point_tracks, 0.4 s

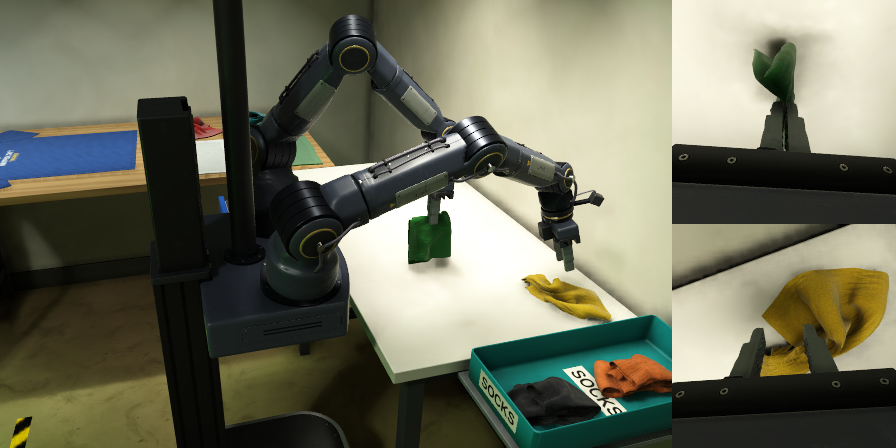R 543 87 1390, 29 85 43, 4 44 -90, 39. L 240 -14 1455, 0 90 44, 26 42 -87, 3. Base. Camera 1568, 1 -90 -44
0: (557.5, 216.1, 1.338)
1: (559.1, 253.6, 1.416)
2: (568.9, 265.9, 1.363)
10: (435.3, 172.1, 1.402)
11: (433.4, 219.3, 1.445)
12: (429.7, 215.5, 1.465)
base: (0.000, 0.000, 0.000)

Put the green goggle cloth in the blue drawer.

0: (557.5, 216.1, 1.338)
1: (559.0, 253.5, 1.416)
2: (568.8, 265.9, 1.363)
10: (421.0, 163.7, 1.442)
11: (419.1, 209.6, 1.487)
12: (416.0, 206.4, 1.504)
